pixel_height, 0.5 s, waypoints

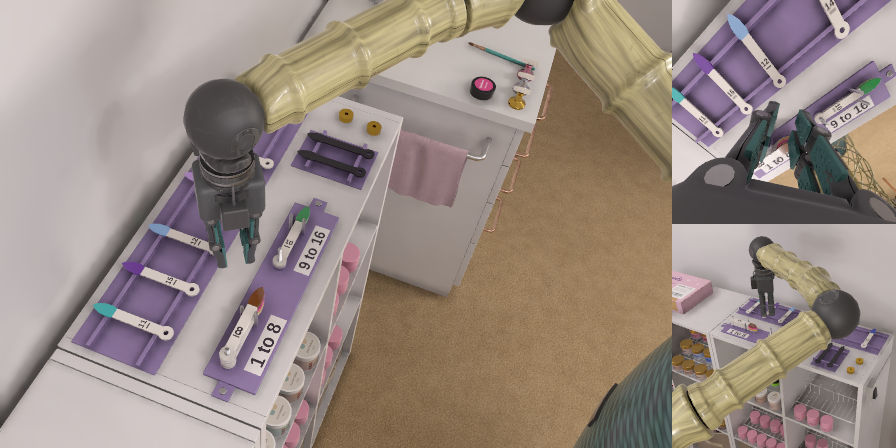R -71 778 549, 1 100 0, 97 -1 25, 24. Camera 862, 7 79 60, 100 -9 0

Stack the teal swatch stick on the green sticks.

R156288072499413501500
